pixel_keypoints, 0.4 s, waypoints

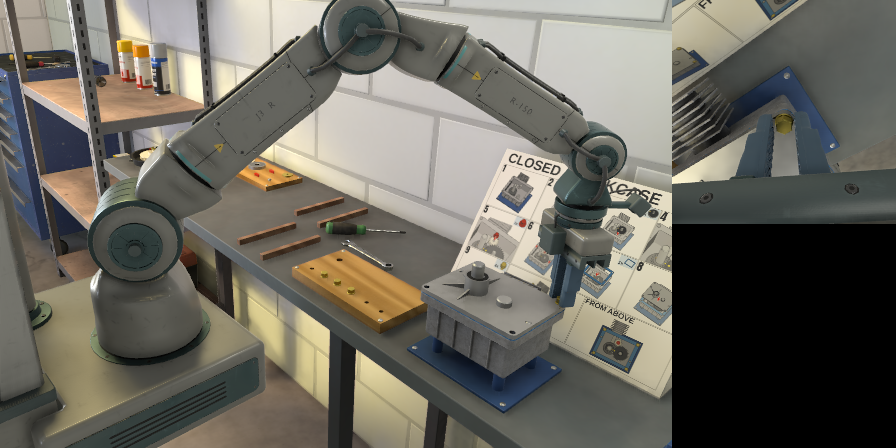R 341 106 870, -2 91 41, 20 40 -89, 17. Base. Camera 582, 2 -91 -40

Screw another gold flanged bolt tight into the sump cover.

R739490497716587503733611492 B500500500
